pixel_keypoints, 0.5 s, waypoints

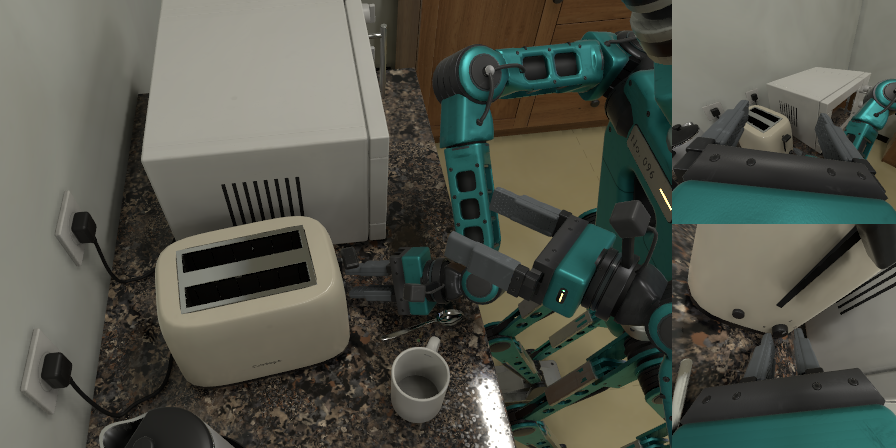R 34 92 993, -88 4 47, -18 -95 -24, 29. L 155 0 652, -80 -42 44, 60 -47 64, 94. Camera 1806, -4 -60 -80

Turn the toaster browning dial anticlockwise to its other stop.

R620559456552613462540521459 L753574500
